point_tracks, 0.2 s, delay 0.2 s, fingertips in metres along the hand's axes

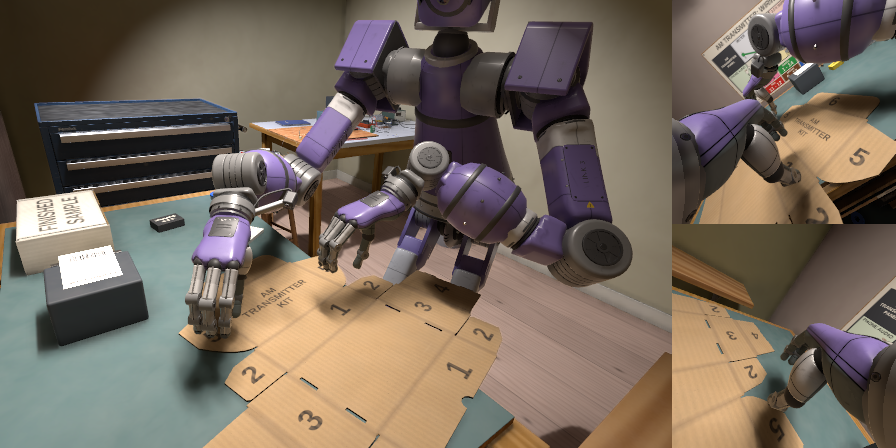R -145 126 532, -5 99 9, 0 9 -100, 57, tips 15 11 124, 21 83 126, 4 83 125, -12 83 122. L 11 64 684, -30 92 24, 79 9 61, 58, tips 15 -11 125, 21 -83 126, 4 -83 126, -12 -83 122. Base. Camera 419, 5 -91 -41
0: (230.0, 228.0, 0.521)
1: (235.0, 307.4, 0.570)
2: (219.3, 326.1, 0.493)
3 thumb: (0.015, 0.011, 0.124)
4 index: (0.021, 0.083, 0.126)
5 middle: (0.004, 0.083, 0.125)
6 ring: (-0.012, 0.083, 0.122)
10: (362.9, 194.7, 0.655)
11: (358.0, 260.3, 0.707)
12: (323.4, 258.6, 0.660)
13 thumb: (0.015, -0.011, 0.125)
14 index: (0.021, -0.083, 0.126)
15 middle: (0.004, -0.083, 0.126)
16 ring: (-0.012, -0.083, 0.122)
base: (0.000, 0.000, 0.000)

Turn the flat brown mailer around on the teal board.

0: (220.7, 247.3, 0.482)
1: (226.4, 331.7, 0.529)
2: (206.7, 355.2, 0.452)
6 ring: (-0.012, 0.084, 0.122)
10: (359.7, 189.4, 0.700)
11: (356.6, 251.1, 0.754)
12: (324.6, 250.5, 0.705)
13 thumb: (0.015, -0.010, 0.125)
15 middle: (0.004, -0.084, 0.125)
